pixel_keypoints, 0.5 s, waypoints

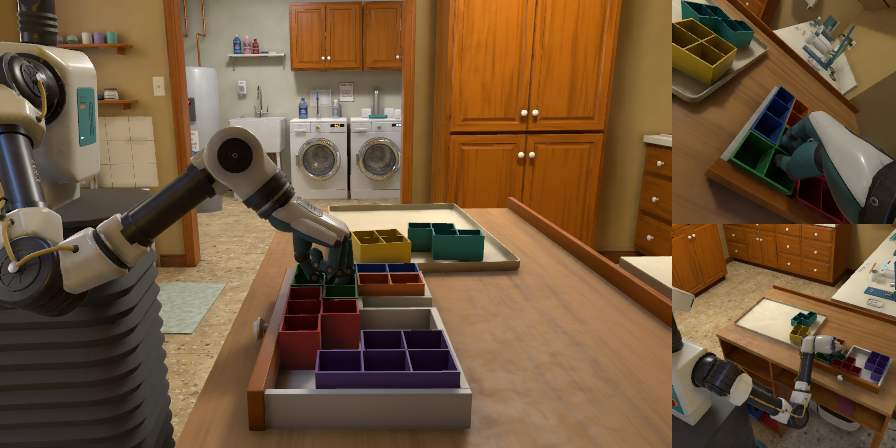R -15 88 751, 6 96 28, 100 -7 0, 0, tips 14 40 124, 23 51 125, 4 50 124, -9 41 62, -20 38 55. Base. Camera 314, -1 -97 -25

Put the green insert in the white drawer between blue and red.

R483469500477592500501589500t500489500i500511499m500512500r500500502l500501502 B500500500
